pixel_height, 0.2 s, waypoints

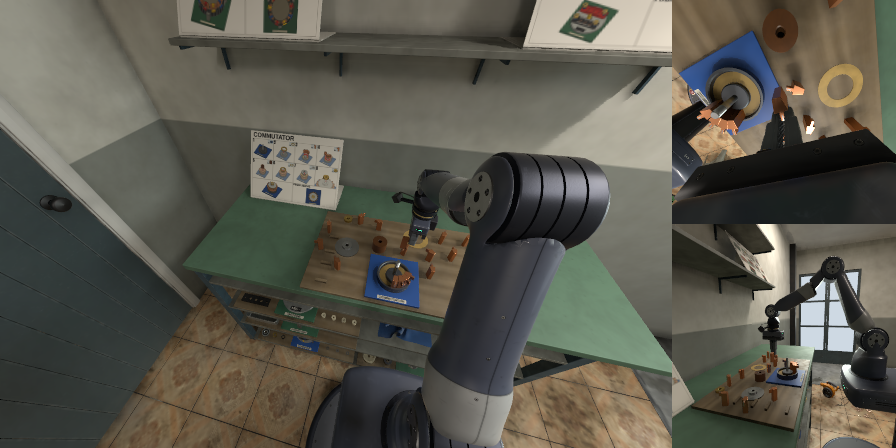R 250 561 470, 0 100 1, 35 -1 94, 5. Base. Camera 690, 0 72 70, 100 0 0

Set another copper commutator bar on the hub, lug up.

R417249140500492500495
